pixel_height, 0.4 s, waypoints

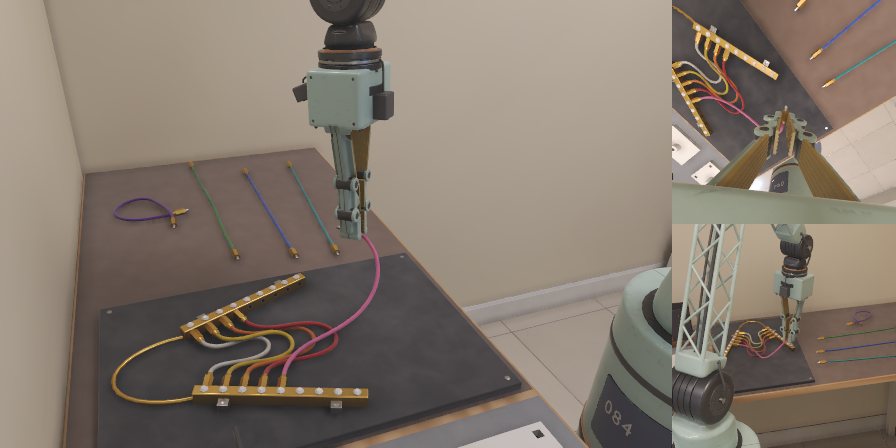R 35 417 759, 5 99 -10, 44 7 90, 10. Base. Camera 547, 1 48 88, 100 -2 0

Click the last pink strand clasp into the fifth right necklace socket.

R320237130492505504490 B500500500
